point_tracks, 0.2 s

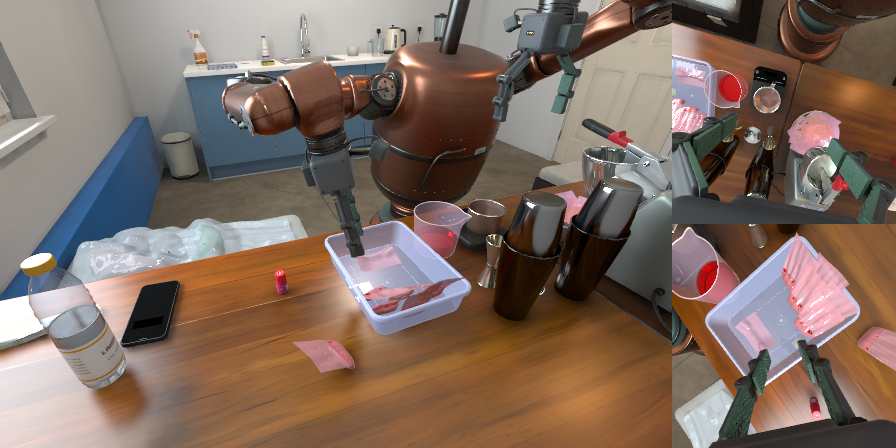R 36 23 631, 26 79 55, -3 57 -82, 49. L 397 -221 692, 3 85 52, 95 -19 26, 138. Camera 468, -3 -85 -52
0: (337.7, 179.9, 0.565)
1: (353.8, 224.6, 0.659)
2: (354.5, 246.7, 0.603)
10: (545.1, 50.4, 0.629)
11: (557.8, 111.6, 0.712)
12: (496.3, 120.0, 0.672)

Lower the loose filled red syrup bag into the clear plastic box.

0: (318.4, 189.4, 0.540)
1: (346.8, 233.1, 0.629)
2: (340.2, 258.2, 0.576)
